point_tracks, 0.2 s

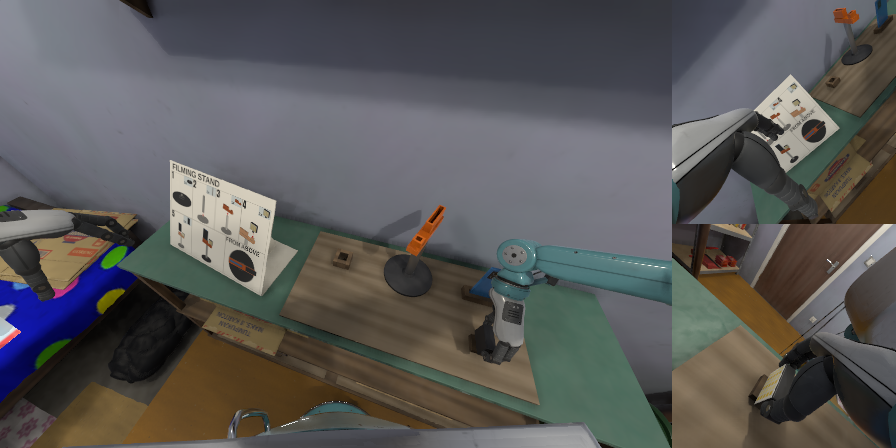R 364 274 531, 0 69 73, -31 69 -65, 56, tips 15 11 124, 21 81 125, 4 82 125. L -413 67 374, 1 69 73, -46 65 -61, 96, tips 15 12 123, 21 -106 124, 4 -106 125. Base. Camera 640, 0 -69 -73
0: (518.5, 319.4, 0.444)
1: (486.5, 322.7, 0.556)
2: (490.8, 355.5, 0.507)
3: (0.015, 0.011, 0.124)
4: (0.021, 0.081, 0.125)
5: (0.004, 0.082, 0.125)
10: (12.1, 211.0, 0.287)
11: (44.5, 291.9, 0.339)
12: (123.8, 239.1, 0.409)
13: (0.015, 0.012, 0.123)
14: (0.021, -0.106, 0.124)
15: (0.004, -0.106, 0.125)
base: (0.000, 0.000, 0.000)

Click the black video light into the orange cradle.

0: (518.2, 319.7, 0.445)
1: (486.7, 326.3, 0.551)
2: (490.1, 351.8, 0.513)
3: (0.018, 0.052, 0.113)
4: (0.020, 0.054, 0.119)
5: (0.004, 0.069, 0.122)
10: (12.0, 210.8, 0.287)
11: (44.4, 291.8, 0.339)
12: (123.7, 239.0, 0.409)
